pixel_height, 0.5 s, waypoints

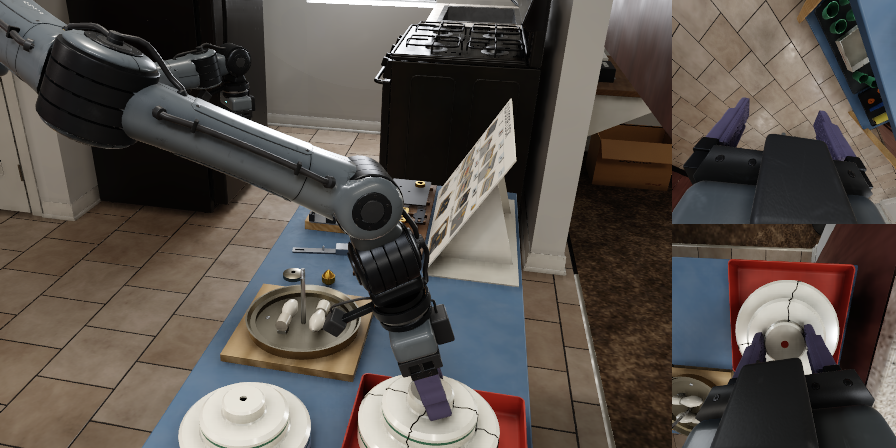R 129 553 625, 34 94 1, 2 0 -100, 56. L -245 555 1555, 0 100 0, 49 0 -87, 94. Base. Camera 684, 0 45 89, 100 -1 0

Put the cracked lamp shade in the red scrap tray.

R430413092500500500490 L237140129 B500500500
